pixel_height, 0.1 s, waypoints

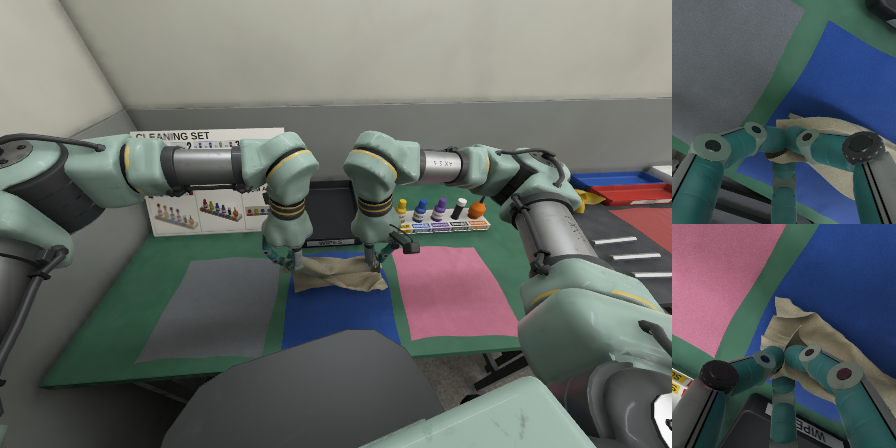R 91 401 317, 14 99 1, -99 14 -6, 0, tips 0 -8 148, 7 4 149, -7 4 149. L -106 399 304, -14 99 -1, 44 7 90, 0, tips 0 8 143, 5 -3 142, -8 -5 142. Base. Head -17 43. Camera 503, 0 69 73, 100 0 0

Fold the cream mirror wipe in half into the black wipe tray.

R375253110501500501544t500531478i464478466m536479466 L286257111500500500513t500482488i479512482m522513482 B500501500 E500500
